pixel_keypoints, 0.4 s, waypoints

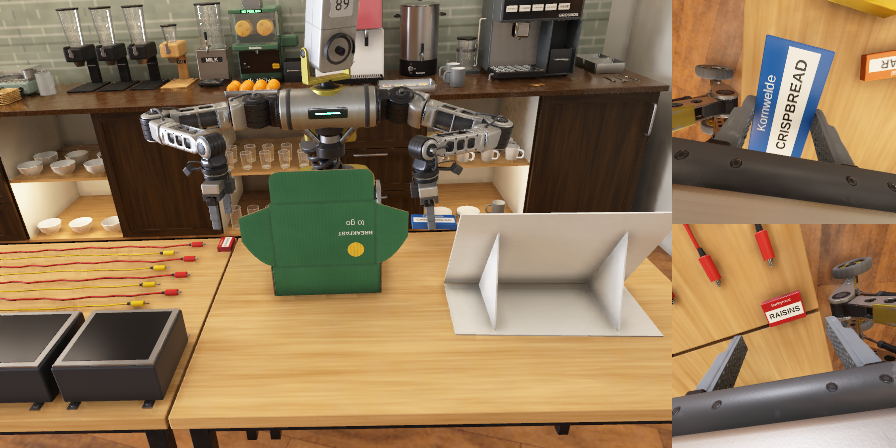R -317 -20 1397, 4 89 46, 12 -46 88, 88. L 262 -12 1382, 18 88 44, -9 46 -88, 60. Base. Camera 702, -4 -89 -46

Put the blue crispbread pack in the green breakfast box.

R380428500 L567412449564485454576469442 B500500500
